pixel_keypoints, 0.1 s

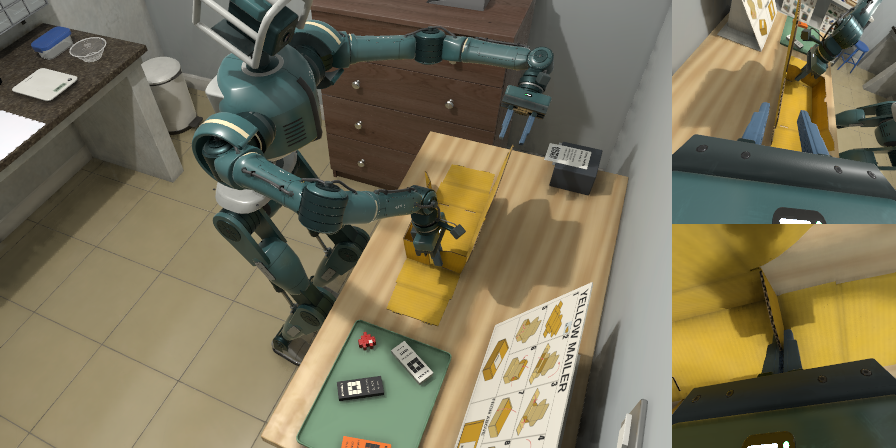R 262 91 1380, 32 70 64, -41 71 -57, 3. L 449 -221 1377, -37 93 -6, -91 -34 24, 40. Base. Camera 1153, -8 -66 -75

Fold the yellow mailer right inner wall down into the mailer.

R591505502602547504599561501 L690306500 B500500500
